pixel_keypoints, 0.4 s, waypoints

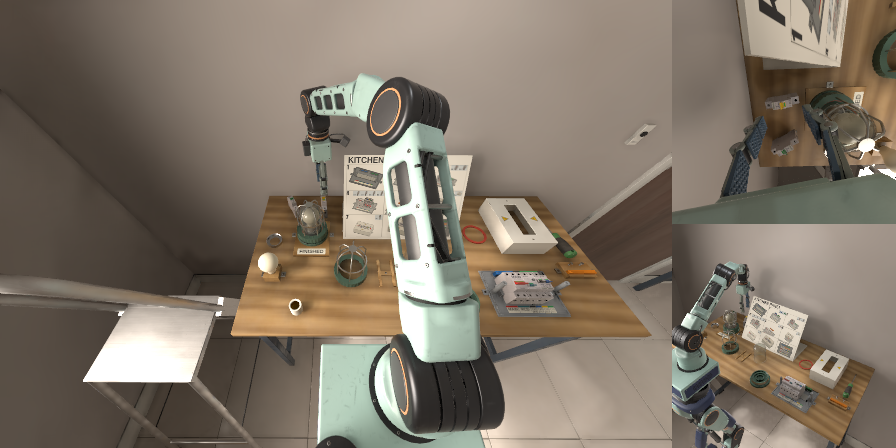R -51 -149 815, 1 63 77, 22 75 -62, 65. Base. Head 0 50. Camera 686, 0 -64 -77

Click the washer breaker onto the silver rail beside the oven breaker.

R483405531483435527487457528 B500500500
